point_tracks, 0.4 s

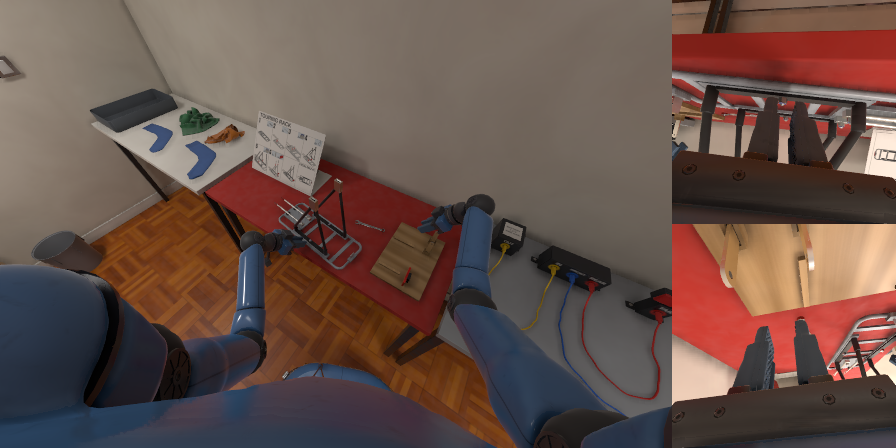R 339 10 865, -42 28 87, -59 64 -49, 24. L -141 73 909, 59 6 81, -61 -62 49, 15. Base. Camera 804, 0 -62 -78
0: (449.5, 216.0, 0.761)
1: (425.1, 221.8, 0.876)
2: (420.6, 229.2, 0.854)
10: (276.8, 241.1, 0.812)
11: (298.0, 238.0, 0.918)
12: (302.6, 243.8, 0.900)
base: (0.000, 0.000, 0.000)

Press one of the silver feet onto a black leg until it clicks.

0: (468.4, 215.2, 0.752)
1: (441.1, 222.2, 0.866)
2: (437.3, 229.7, 0.844)
10: (276.7, 241.1, 0.812)
11: (298.0, 238.1, 0.917)
12: (302.6, 243.9, 0.900)
